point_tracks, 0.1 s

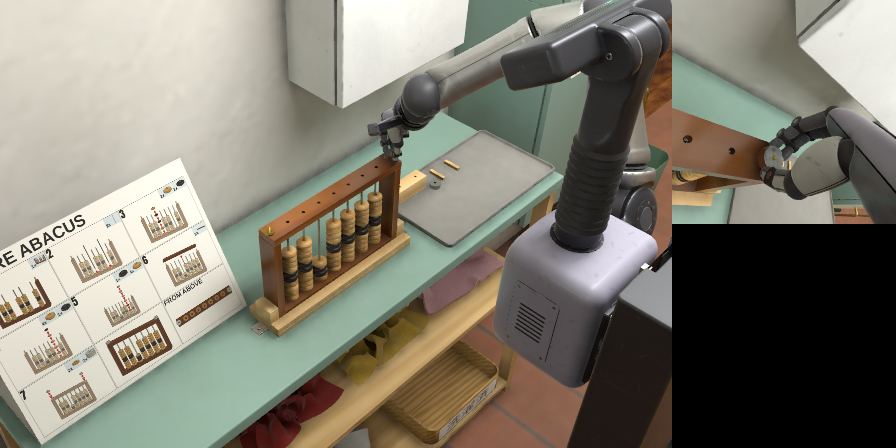R 103 -132 1447, 0 76 65, -27 -63 73, 17, tips 12 25 104, 20 55 105, 5 53 104, -9 36 47. Base. Camera 1086, 0 -75 -66
0: (394.6, 94.4, 1.368)
1: (394.4, 156.5, 1.434)
2: (388.1, 145.3, 1.460)
3: (0.012, 0.025, 0.104)
4: (0.020, 0.055, 0.105)
5: (0.005, 0.053, 0.104)
6: (-0.009, 0.036, 0.047)
base: (0.000, 0.000, 0.000)

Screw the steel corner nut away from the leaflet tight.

0: (393.8, 94.6, 1.367)
1: (389.2, 154.0, 1.439)
2: (392.4, 147.4, 1.454)
3: (0.014, 0.035, 0.101)
4: (0.019, 0.048, 0.104)
5: (0.005, 0.050, 0.103)
